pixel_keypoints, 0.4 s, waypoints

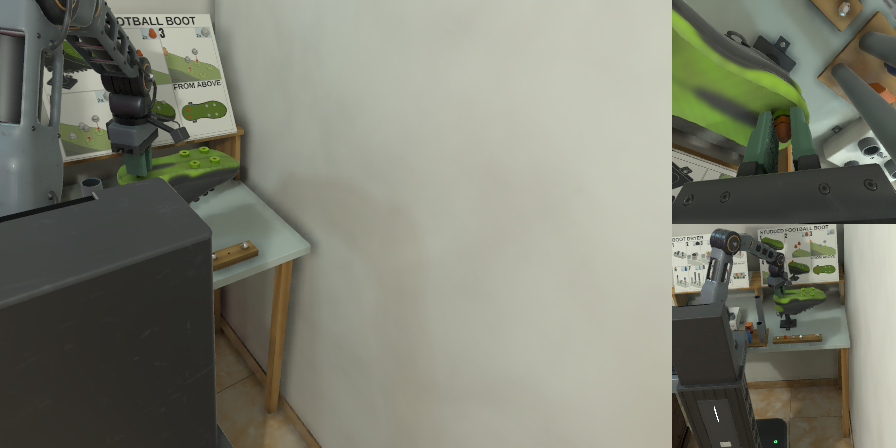R -405 -119 916, -13 81 57, -7 57 -82, 16. Base. Camera 689, 14 -81 -57

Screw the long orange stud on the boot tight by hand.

R297330500310411493298415507 B500500500
